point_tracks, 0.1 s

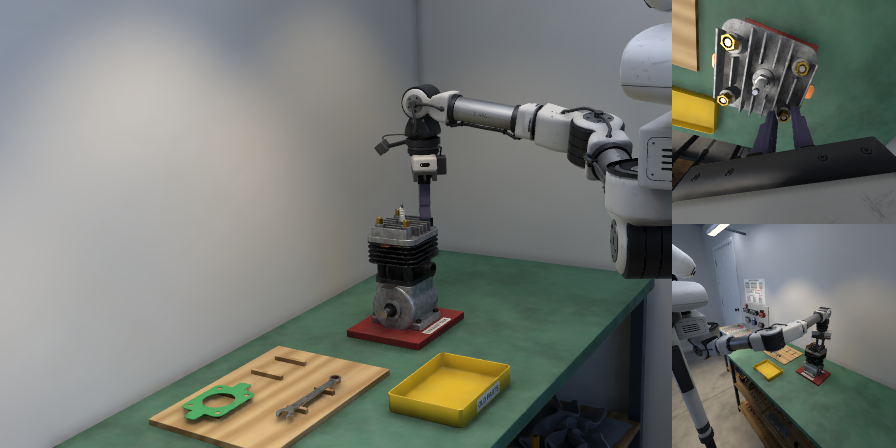R 182 -27 1821, 5 97 25, 5 -25 97, 20. Base. Camera 680, -6 -97 -25
0: (422.4, 152.2, 1.791)
1: (424.4, 212.4, 1.802)
2: (423.4, 207.8, 1.840)
base: (0.000, 0.000, 0.000)

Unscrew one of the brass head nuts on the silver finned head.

0: (422.3, 152.2, 1.791)
1: (419.4, 212.3, 1.805)
2: (428.3, 207.9, 1.837)
